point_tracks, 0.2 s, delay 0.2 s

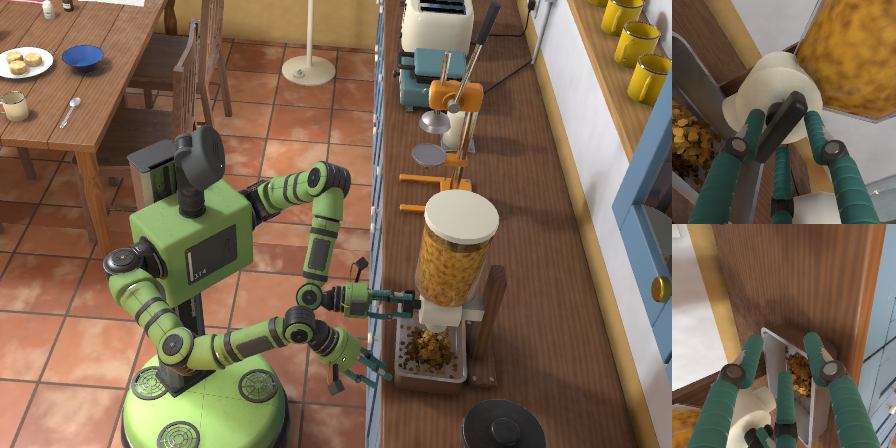R 97 334 1623, 75 54 38, -62 77 14, 41. L 166 191 1741, 100 8 0, 6 -73 -68, 39. Camera 1501, 6 -73 -69
0: (337.8, 348.3, 1.577)
1: (387.3, 363.6, 1.618)
2: (370.1, 384.0, 1.627)
10: (354.4, 299.4, 1.741)
11: (406.4, 295.1, 1.721)
12: (403.3, 311.5, 1.761)

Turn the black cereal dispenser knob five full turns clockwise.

0: (337.8, 348.3, 1.577)
1: (387.2, 363.7, 1.618)
2: (370.1, 384.1, 1.627)
10: (354.6, 299.2, 1.744)
11: (406.9, 280.9, 1.739)
12: (403.0, 325.2, 1.749)
